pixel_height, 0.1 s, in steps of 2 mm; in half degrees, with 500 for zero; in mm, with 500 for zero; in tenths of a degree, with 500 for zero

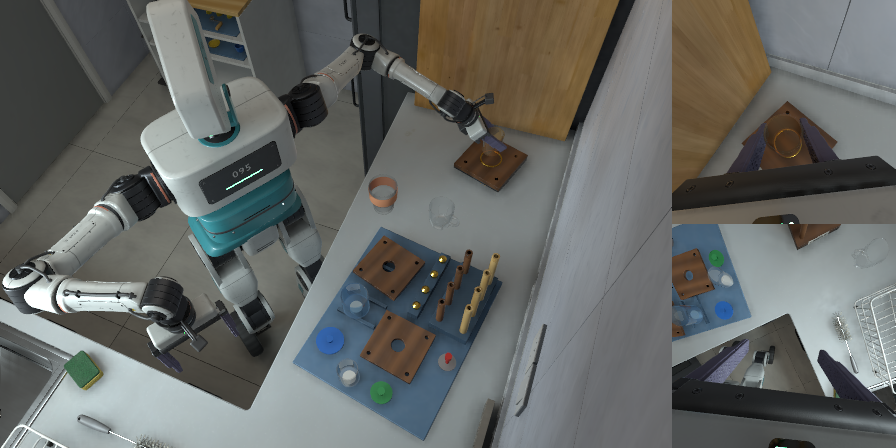R -391 1103 404, 0 100 0, -84 0 -55, 128. L 380 1316 1126, 63 77 12, 18 0 -98, 59. Base. Camera 2198, -8 84 54, 100 10 0

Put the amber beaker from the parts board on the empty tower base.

R205347548 L496140436500500499494 B500500500
